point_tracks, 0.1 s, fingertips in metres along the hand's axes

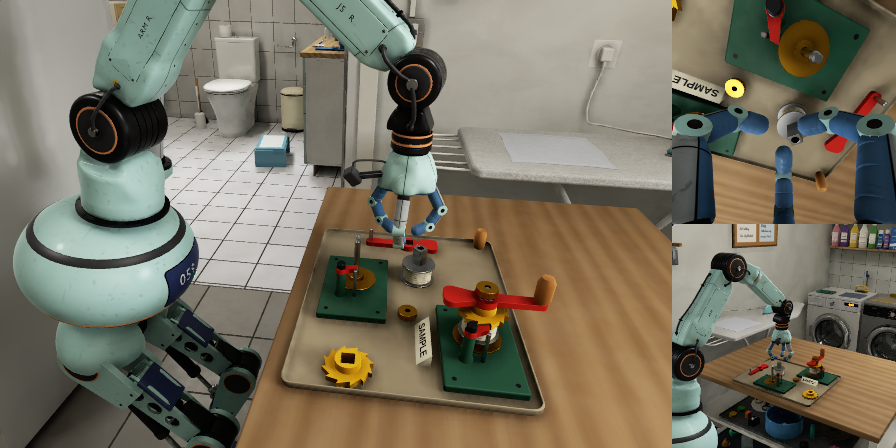R 108 21 744, -2 88 47, 26 -45 85, 32, tips 0 -25 132, 20 11 131, -21 12 131. Base. Camera 479, 2 -88 -48
0: (407.8, 167.1, 0.687)
1: (398.7, 243.7, 0.721)
2: (402.9, 228.6, 0.766)
3 thumb: (0.000, -0.025, 0.132)
4 index: (0.020, 0.011, 0.131)
5 middle: (-0.021, 0.012, 0.131)
base: (0.000, 0.000, 0.000)

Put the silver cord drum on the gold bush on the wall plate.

0: (425.7, 170.5, 0.711)
1: (417.3, 245.0, 0.745)
2: (419.0, 228.7, 0.793)
3 thumb: (0.000, -0.027, 0.133)
4 index: (0.023, 0.013, 0.133)
5 middle: (-0.023, 0.013, 0.132)
